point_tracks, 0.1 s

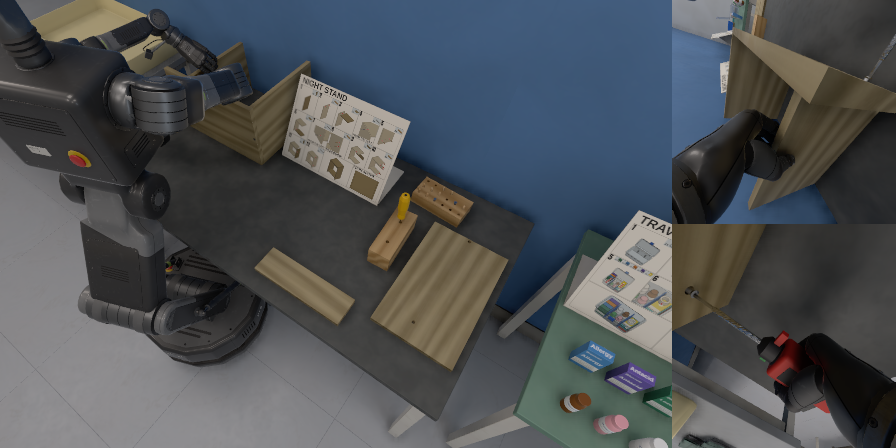R -679 -343 1393, -79 -32 53, 23 64 73, 0, tips 16 33 120, 20 48 119, 5 42 118, -12 49 119, -29 68 109. L -478 -574 1442, 29 14 95, -74 -60 32, 9, tips 16 -35 124, 21 -60 125, 3 -58 125, -13 -55 122, -28 -56 109. Base. Camera 1050, 0 -56 -83
0: (166.4, 135.0, 1.329)
1: (146.5, 126.3, 1.386)
2: (149.8, 130.8, 1.400)
3: (0.016, 0.033, 0.120)
4: (0.020, 0.048, 0.119)
5: (0.005, 0.042, 0.118)
6: (-0.012, 0.049, 0.119)
7: (-0.029, 0.068, 0.109)
10: (186.9, 52.3, 1.328)
11: (205.4, 68.5, 1.447)
12: (210.3, 72.1, 1.437)
13: (0.016, -0.035, 0.124)
14: (0.021, -0.060, 0.125)
15: (0.003, -0.058, 0.125)
16: (-0.013, -0.055, 0.122)
17: (-0.028, -0.056, 0.109)
base: (0.000, 0.000, 0.000)

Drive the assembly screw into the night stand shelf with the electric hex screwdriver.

0: (167.1, 134.1, 1.331)
1: (147.3, 125.6, 1.388)
2: (150.6, 130.1, 1.402)
3: (0.017, 0.070, 0.101)
4: (0.020, 0.037, 0.114)
5: (0.005, 0.041, 0.119)
6: (-0.011, 0.046, 0.118)
7: (-0.028, 0.066, 0.109)
10: (186.9, 52.3, 1.329)
11: (206.2, 68.9, 1.446)
12: (209.5, 71.4, 1.439)
13: (0.021, -0.084, 0.091)
14: (0.019, -0.032, 0.111)
15: (0.005, -0.041, 0.117)
16: (-0.012, -0.048, 0.119)
